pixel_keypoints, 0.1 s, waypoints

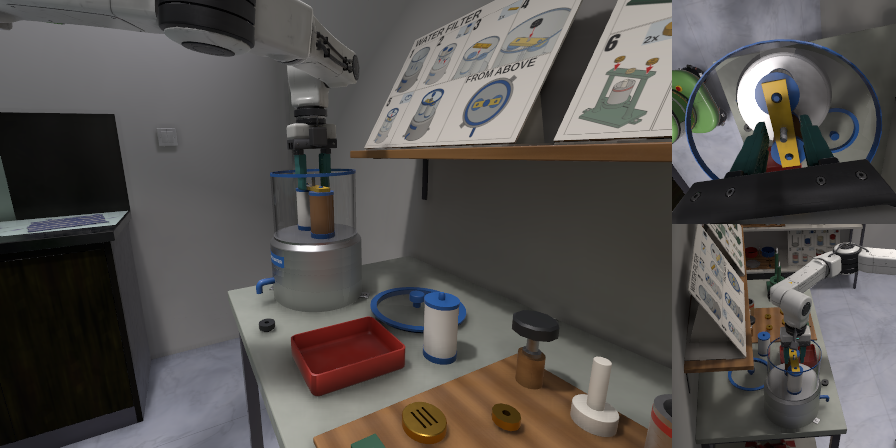R -48 -88 716, 3 98 22, 90 -12 41, 42. Camera 321, -3 -98 -22

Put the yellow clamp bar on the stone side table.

R474353500472439512482439489
